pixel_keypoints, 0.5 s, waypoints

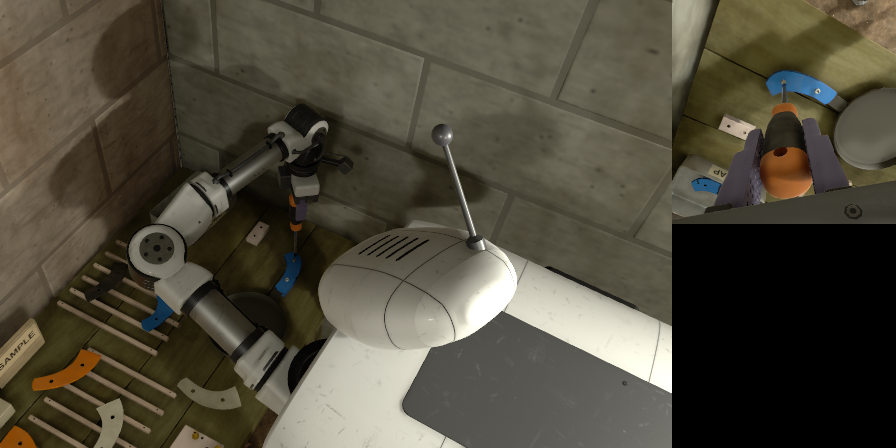R -78 -34 1390, -10 65 75, 23 75 -62, 30. Base. Camera 1237, 9 -65 -76

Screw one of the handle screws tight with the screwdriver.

R465421509463470507460493510 B500500500
